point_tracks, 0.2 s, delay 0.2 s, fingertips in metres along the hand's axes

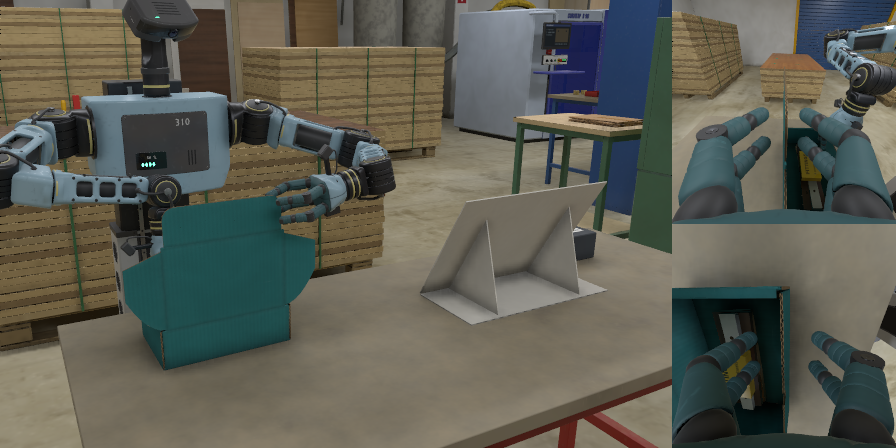R -340 150 1313, 7 99 16, -48 -11 87, 56, tips 19 -36 131, 19 37 131, -19 36 131, -19 -36 131. L -107 -32 1189, -87 30 -40, -48 -27 83, 31, tips 19 24 131, 19 -23 131, -19 -23 131, -19 24 131. Base. Camera 1388, 0 -96 -28
0: (165.8, 238.5, 1.294)
1: (176.8, 298.9, 1.280)
2: (167.6, 291.3, 1.346)
3 thumb: (0.019, -0.036, 0.131)
4 index: (0.019, 0.037, 0.131)
5 middle: (-0.019, 0.036, 0.131)
6 ring: (-0.019, -0.036, 0.131)
10: (333.6, 188.3, 1.237)
11: (273.1, 202.6, 1.210)
12: (284.0, 209.3, 1.167)
13 thumb: (0.019, 0.024, 0.131)
14 index: (0.019, -0.023, 0.131)
15 middle: (-0.019, -0.023, 0.131)
16 ring: (-0.019, 0.024, 0.131)
base: (0.000, 0.000, 0.000)

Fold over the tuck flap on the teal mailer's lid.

0: (165.2, 243.7, 1.298)
1: (175.4, 303.2, 1.289)
2: (168.0, 296.9, 1.343)
3 thumb: (0.019, -0.028, 0.131)
4 index: (0.019, 0.029, 0.131)
5 middle: (-0.019, 0.029, 0.131)
6 ring: (-0.019, -0.028, 0.131)
10: (326.5, 188.7, 1.232)
11: (266.9, 203.8, 1.200)
12: (275.0, 208.8, 1.168)
13 thumb: (0.019, 0.017, 0.131)
14 index: (0.019, -0.017, 0.131)
15 middle: (-0.019, -0.015, 0.131)
16 ring: (-0.019, 0.018, 0.131)
